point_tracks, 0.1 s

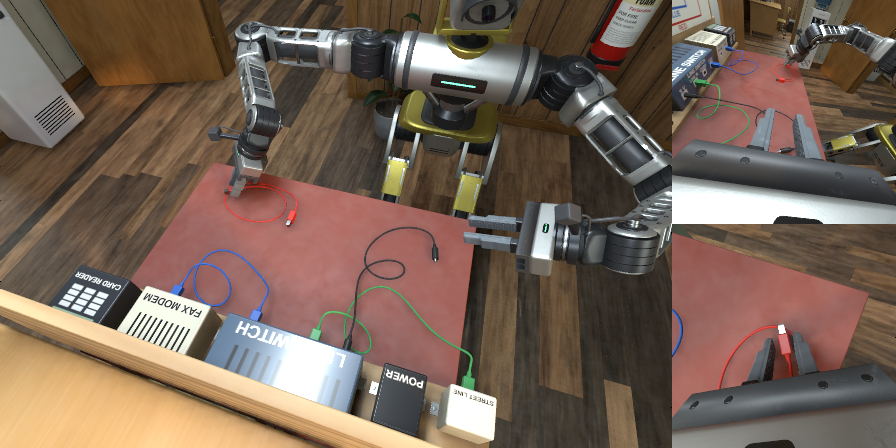R -255 -94 907, -48 62 63, -27 -78 56, 27. L 237 10 619, -84 -11 54, 43 -75 50, 27. Base. Camera 702, -4 -57 -82
0: (249.3, 150.4, 0.832)
1: (234.7, 192.6, 0.894)
2: (232.7, 179.3, 0.920)
10: (554.1, 238.5, 0.555)
11: (476.1, 218.7, 0.631)
12: (469.7, 239.4, 0.607)
base: (0.000, 0.000, 0.000)

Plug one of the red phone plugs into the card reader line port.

0: (249.2, 150.4, 0.832)
1: (234.2, 188.7, 0.902)
2: (233.3, 183.0, 0.913)
